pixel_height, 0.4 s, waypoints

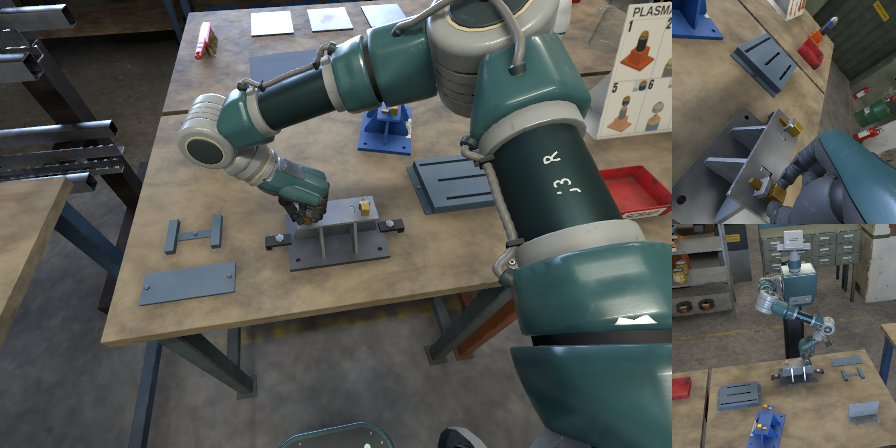R -49 452 342, 4 99 -12, 99 -2 17, 4, tips 15 33 124, 16 57 125, 7 45 63, -10 42 56, -22 42 51. Base. Head -10 54. Camera 555, 0 81 59, 100 0 0

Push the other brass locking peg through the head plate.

R308214103499500500497t501507498i502492497m500500500r500500500l500500500 B500499499 E500500
